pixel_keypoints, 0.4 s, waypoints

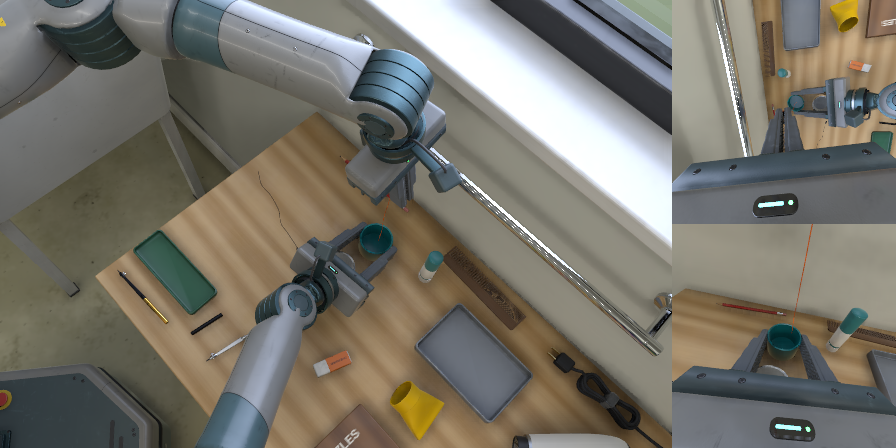R 69 32 994, 55 -37 75, 75 62 -24, 59. L 94 -42 795, 15 33 93, -68 72 -15, 4. Camera 944, 5 -41 -91

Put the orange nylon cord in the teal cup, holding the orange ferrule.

R501569500522506500553545501 L560399500560462501569448500
